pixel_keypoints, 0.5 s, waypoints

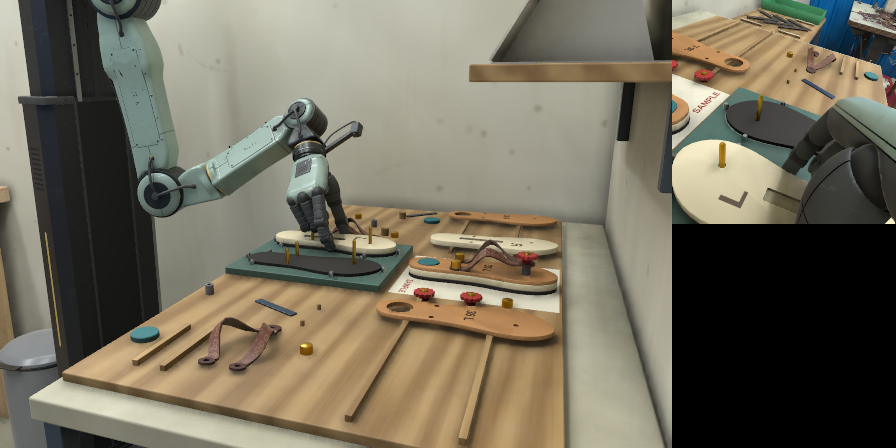R 1 24 1102, 37 92 10, -33 23 -92, 42, tips 20 13 148, 20 96 150, 8 54 76, -13 52 67. Base. Camera 343, 0 -97 -25

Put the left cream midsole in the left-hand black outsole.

R476427500505511502494524497t500498500i500502500m500500500r500500500 B500500500
